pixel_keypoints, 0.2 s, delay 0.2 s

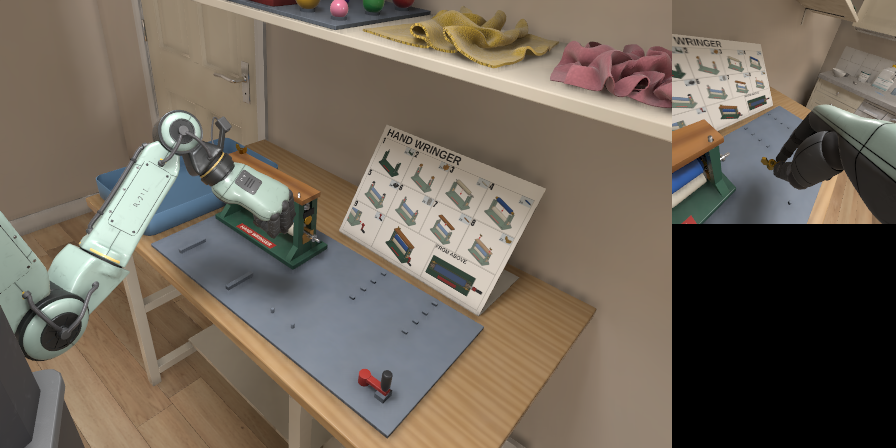R -114 5 924, 13 62 78, 92 22 -33, 0, tips 19 48 148, 23 66 150, 8 54 77, -13 51 67. Base. Camera 713, 6 -83 -56

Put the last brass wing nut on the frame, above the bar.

R445378537451442534460445535t501510497i501490497m500499500r500500500 B500500500
